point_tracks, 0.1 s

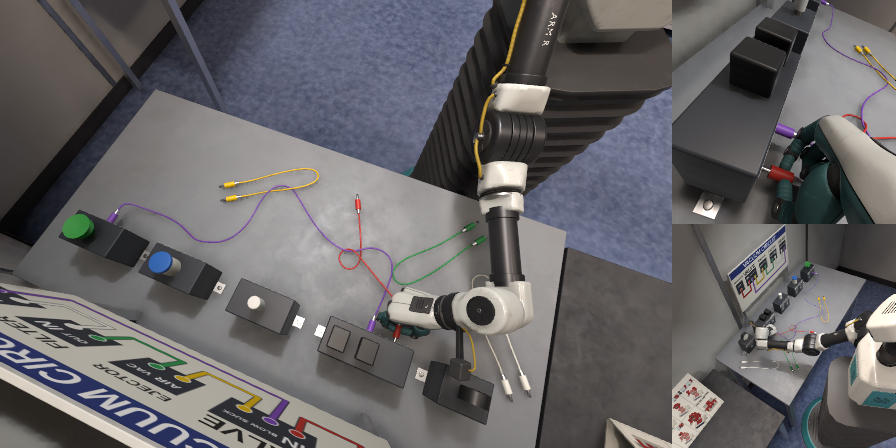R 128 225 651, -9 61 79, -90 -40 20, 2, tips 15 34 107, 19 56 110, 7 46 63, -10 43 56, -22 42 51. Base. Camera 718, 0 -35 -94
0: (411.4, 306.6, 0.557)
1: (400.1, 331.5, 0.649)
2: (390.3, 326.6, 0.654)
3: (0.015, 0.034, 0.107)
4: (0.019, 0.056, 0.110)
5: (0.007, 0.046, 0.063)
6: (-0.010, 0.043, 0.056)
7: (-0.022, 0.042, 0.051)
base: (0.000, 0.000, 0.000)

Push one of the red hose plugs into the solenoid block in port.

0: (411.4, 307.2, 0.556)
1: (399.6, 331.8, 0.648)
2: (390.7, 327.4, 0.653)
3: (0.017, 0.040, 0.102)
4: (0.021, 0.042, 0.101)
5: (0.007, 0.045, 0.062)
6: (-0.011, 0.043, 0.056)
7: (-0.021, 0.041, 0.051)
